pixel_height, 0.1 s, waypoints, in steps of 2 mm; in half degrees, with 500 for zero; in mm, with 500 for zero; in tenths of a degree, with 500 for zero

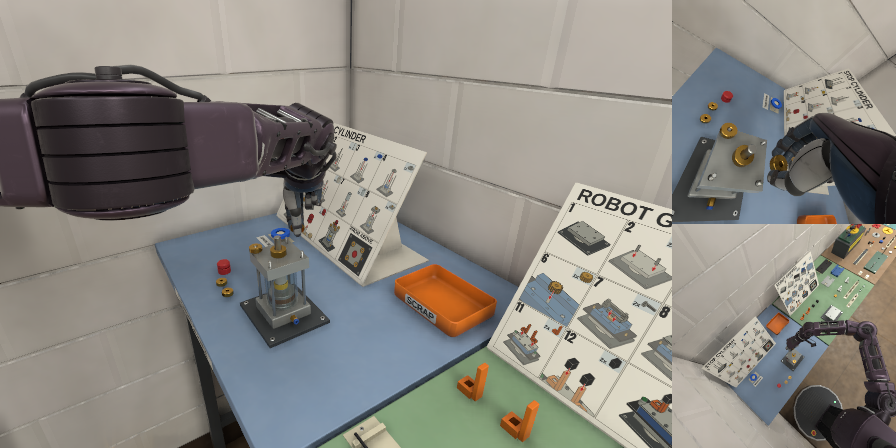R -68 292 598, 0 100 0, -14 0 99, 14, tips 12 24 104, 21 50 106, 5 52 105, -9 36 47, -18 35 43. Base. Camera 1328, 0 44 90, 100 1 0

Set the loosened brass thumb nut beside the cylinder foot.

R286217520500520500486t502511497i499494498m500495498r500499500l500500500 B500500500
